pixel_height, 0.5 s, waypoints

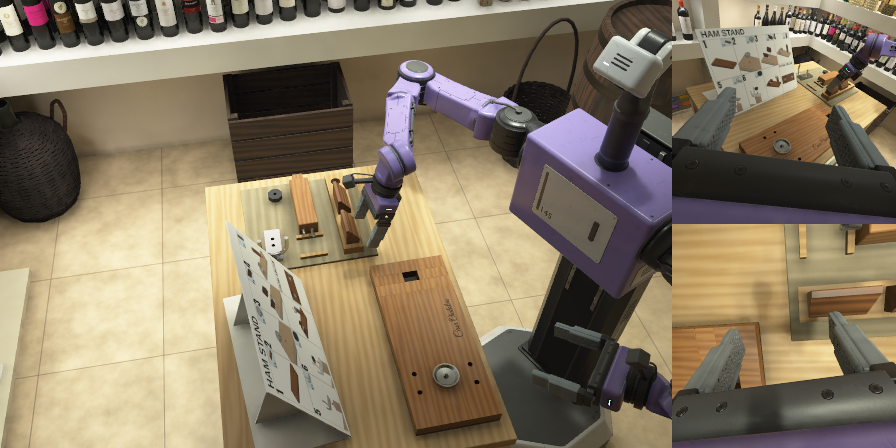R 59 1196 1090, -30 95 -9, -29 0 96, 88. L 343 969 599, -83 19 52, 53 -1 85, 94. Camera 1311, -1 73 68, 100 1 0

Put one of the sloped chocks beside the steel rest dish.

R354207118500512500500 L550354342500500500500
